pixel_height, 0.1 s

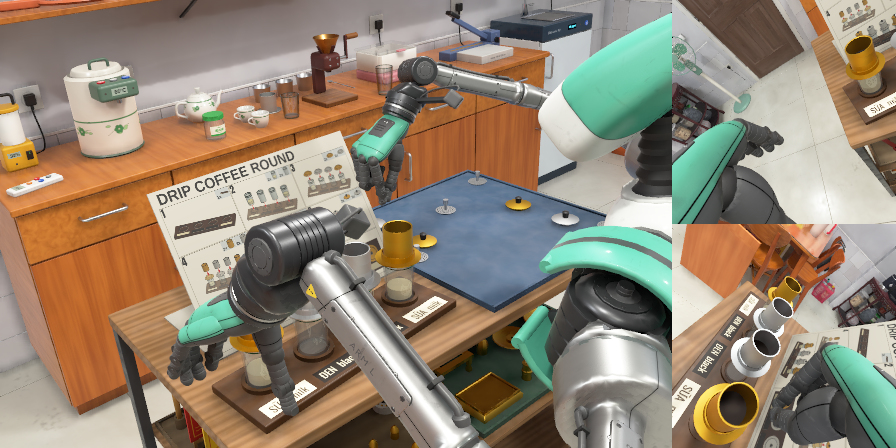R 49 475 1086, 0 100 1, -77 0 -64, 0, tips 15 40 124, 17 51 125, 6 44 71, -10 40 63, -21 39 57. L -125 442 557, 0 100 0, 80 0 -61, 96, tips 15 12 123, 21 -106 124, 4 -106 125, -13 -107 122, -28 -104 102. Base. Camera 685, -3 43 90, 100 7 0

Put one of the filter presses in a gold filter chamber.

R384193212500503500500t501503499i501498499m500500498r500500500l500500499 L245382243 B500500500
